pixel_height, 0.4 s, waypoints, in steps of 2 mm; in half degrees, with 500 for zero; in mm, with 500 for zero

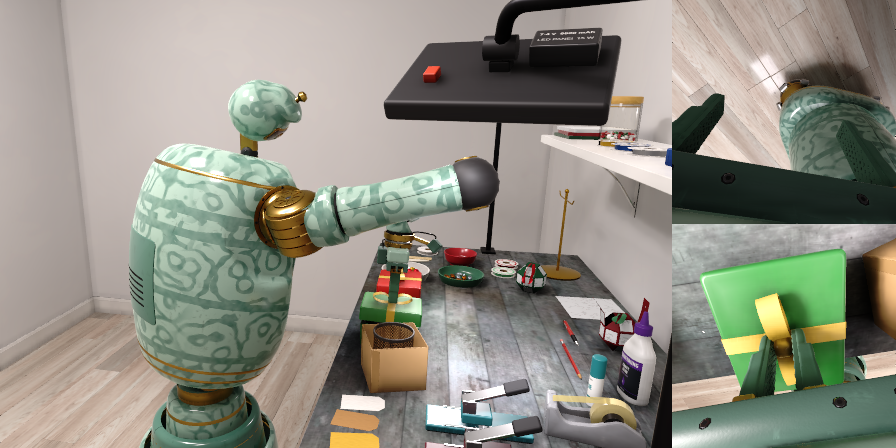R 138 445 1108, -7 100 -6, -9 -7 -99, 17. L -206 660 1422, -1 100 0, 56 0 -83, 110. Camera 1307, 0 24 97, 100 -1 0

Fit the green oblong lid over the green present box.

R390302422506500494483 L265321323
